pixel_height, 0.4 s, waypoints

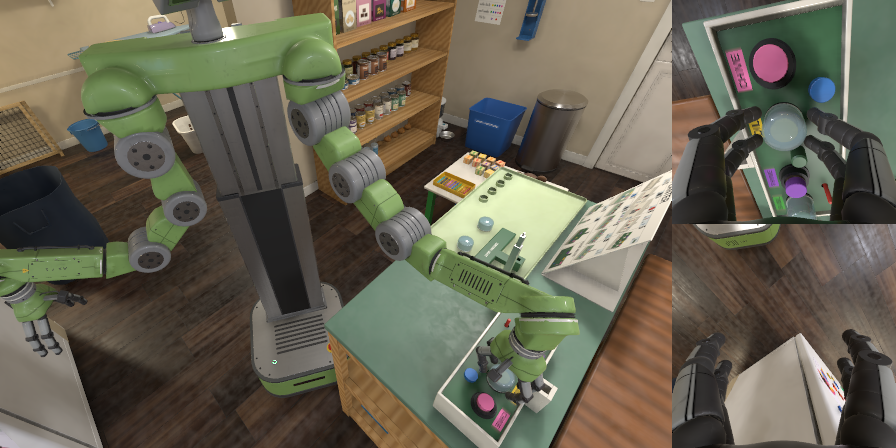R -803 747 444, 0 100 0, 13 0 -99, 126, tips 18 -74 147, 18 74 147, -18 74 147, -18 -74 147. L 307 747 276, -1 100 0, -54 0 84, 50, tips 19 33 146, 18 -33 146, -18 -33 147, -18 33 146. Base. Camera 853, -5 69 72, 100 8 0

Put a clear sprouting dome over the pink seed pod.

R063324106500499500500m500500500r500500500 L504372123500500500502t500501500i500499500m500499500r500501500 B500500500
